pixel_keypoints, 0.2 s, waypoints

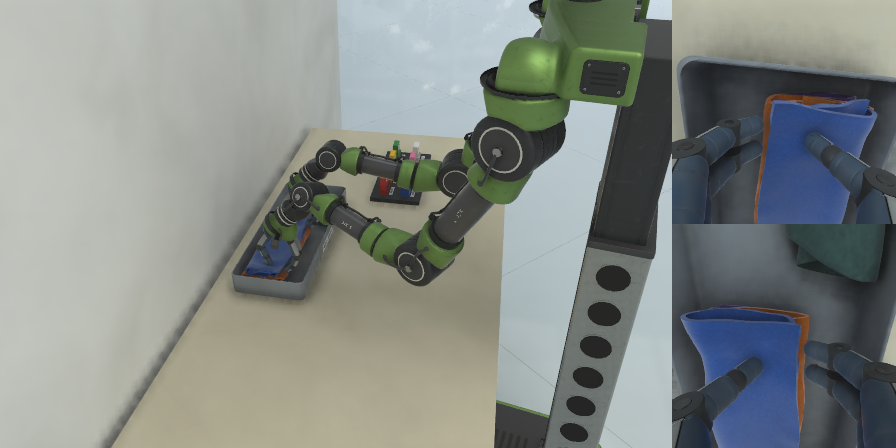R -100 -11 1845, -8 82 57, 99 14 -7, 35, tips 0 -27 145, 12 26 146, -12 26 146. L -150 102 1679, -8 82 57, -97 -19 14, 35, tips 0 27 145, 12 -26 147, -12 -26 147. Base. Camera 1080, -4 -83 -55

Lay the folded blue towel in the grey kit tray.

R467439499459491499474494499t500500500i500500500m500500500 L444500499433552499456558498t500501500i500500500m500500500 B500500500
